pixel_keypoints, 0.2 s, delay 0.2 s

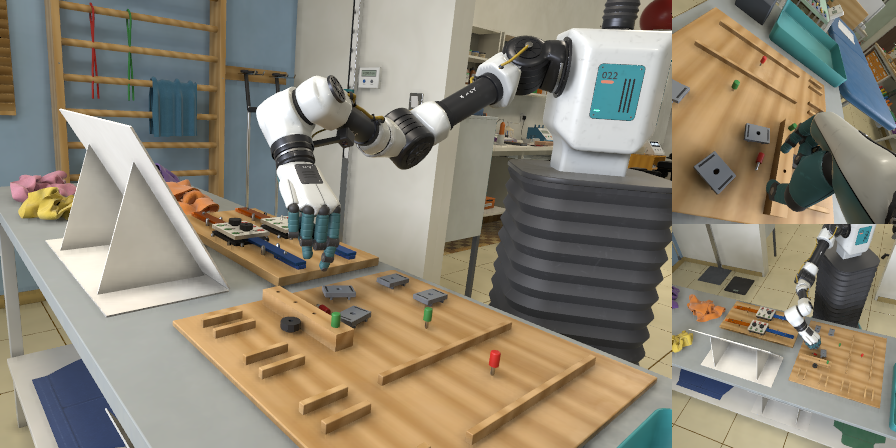R -30 48 730, -7 97 24, 48 24 -85, 23, tips 15 20 124, 15 74 125, 6 43 74, -10 40 66, -21 39 60. Base. Camera 315, 7 -97 -24

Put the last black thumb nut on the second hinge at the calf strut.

R484427500472540502487554497t500500500i500500500m500500500r500500500l501500499 B495429566
